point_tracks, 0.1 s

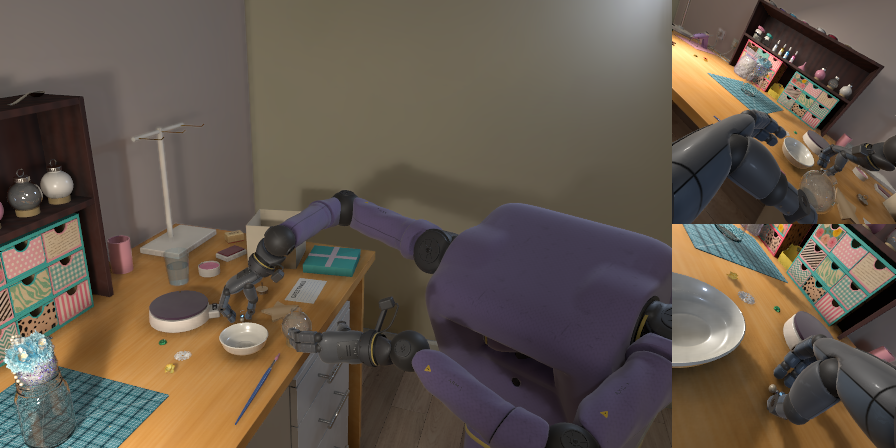R -224 212 1317, 0 94 35, -99 4 -10, 21, tips 16 22 106, 26 58 107, 7 58 107. L -35 210 1102, -42 -7 91, 90 -15 41, 83, tips 17 11 104, 26 -92 107, 7 -92 107. Camera 682, 0 -93 -36
0: (236.3, 266.9, 1.275)
1: (248.1, 313.0, 1.319)
2: (230.4, 313.9, 1.315)
3: (0.016, 0.022, 0.106)
4: (0.026, 0.058, 0.107)
5: (0.007, 0.058, 0.107)
10: (343.8, 346.0, 0.993)
11: (340.7, 324.0, 1.123)
12: (292.9, 336.1, 1.081)
13: (0.017, 0.011, 0.104)
14: (0.026, -0.092, 0.107)
15: (0.007, -0.092, 0.107)

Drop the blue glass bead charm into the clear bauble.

0: (236.4, 267.9, 1.276)
1: (248.4, 313.8, 1.321)
2: (230.7, 314.8, 1.316)
4: (0.026, 0.059, 0.107)
5: (0.007, 0.059, 0.107)
10: (343.5, 346.3, 0.993)
11: (340.5, 324.2, 1.123)
12: (292.7, 336.3, 1.081)
